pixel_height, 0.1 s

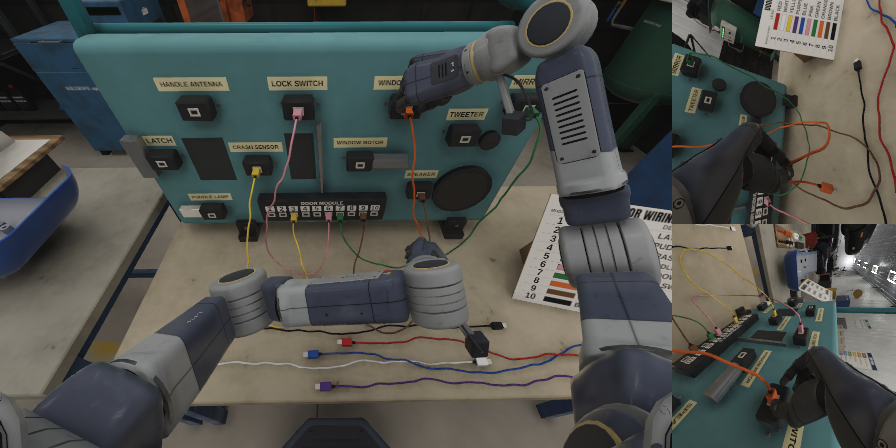R 151 246 525, -1 70 71, -100 3 -5, 11, tips 15 28 124, 15 66 126, 6 43 74, -10 40 66, -21 39 59. L 148 485 293, -31 89 35, -74 0 -67, 0, tips 15 -41 124, 17 -50 125, 7 -45 63, -10 -43 56, -22 -42 51. Base. Head 0 48. Camera 710, 0 75 67, 100 0 0

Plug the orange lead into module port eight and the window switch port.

R412107464t501500500i501499500m500500500l499500500 L400269205502502502500t502483493i503517492m500500500r500500500l500500500 B500500500 E501500
